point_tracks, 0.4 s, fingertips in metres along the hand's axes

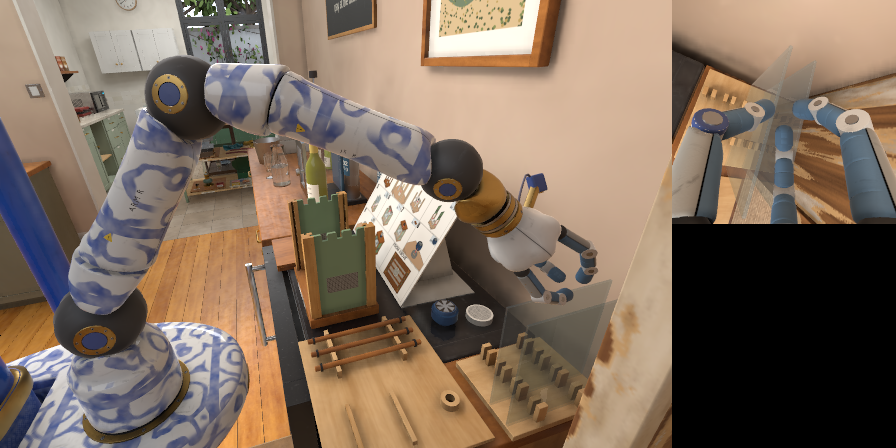R 327 80 486, 76 57 30, 14 30 -94, 20, tips 0 -18 147, 16 9 147, -15 9 146. Base. Camera 539, -6 -90 -44
0: (514.6, 231.8, 0.449)
1: (555.3, 273.5, 0.504)
2: (577.1, 286.4, 0.467)
3 thumb: (0.000, -0.018, 0.147)
4 index: (0.016, 0.009, 0.147)
5 middle: (-0.015, 0.009, 0.146)
base: (0.000, 0.000, 0.000)

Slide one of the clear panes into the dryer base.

0: (514.1, 254.2, 0.465)
1: (555.8, 293.3, 0.516)
2: (572.6, 304.5, 0.486)
3 thumb: (0.000, -0.013, 0.147)
4 index: (0.011, 0.006, 0.147)
5 middle: (-0.012, 0.007, 0.147)
